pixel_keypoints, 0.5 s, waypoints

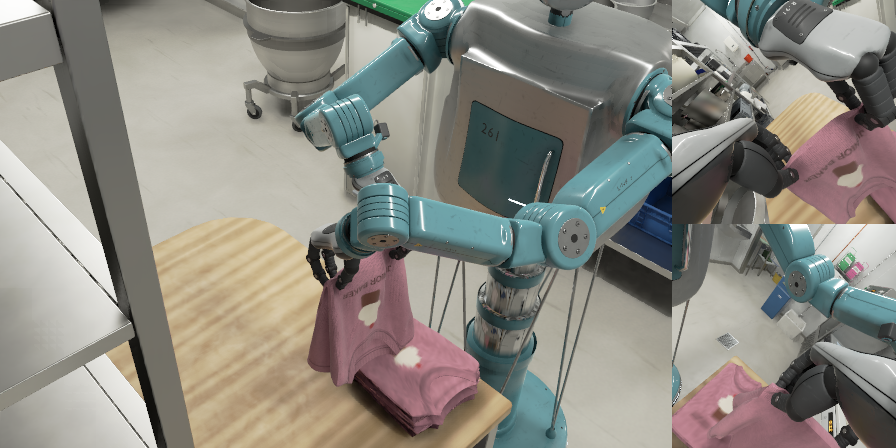R 95 36 1139, -1 79 62, 67 46 -58, 2, tips 15 41 122, 20 57 124, 4 58 124. L 0 88 1073, -1 78 62, 67 46 -58, 4, tips 18 -39 123, 23 -58 125, 5 -58 124. Base. Camera 1848, 0 -78 -62

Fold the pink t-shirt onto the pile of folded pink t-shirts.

R579443499569528498577535501t503520491i501487495m501493497 L519493499521588501513579498t500479491i498517493m500507497
